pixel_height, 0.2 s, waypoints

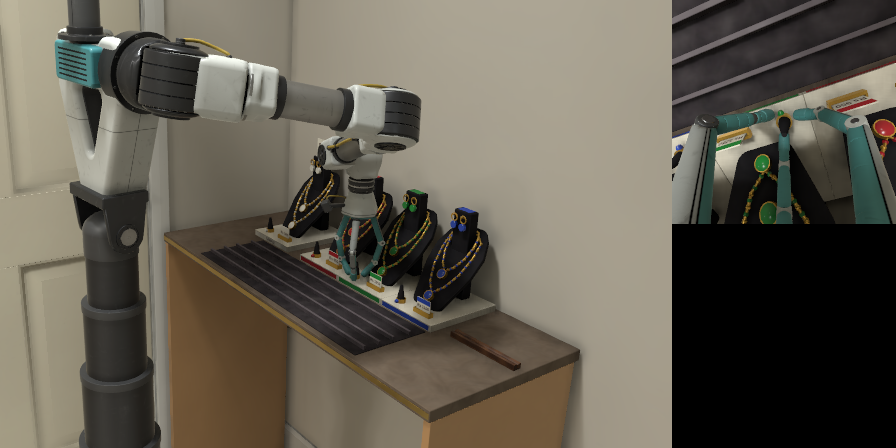R 77 696 1702, -1 100 -1, 22 1 98, 28, tips 0 -21 200, 18 10 199, -17 10 199. Base. Camera 722, 1 32 95, 100 -4 0

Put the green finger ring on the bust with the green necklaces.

R355272026500500500502t500500500i500501500m498501500
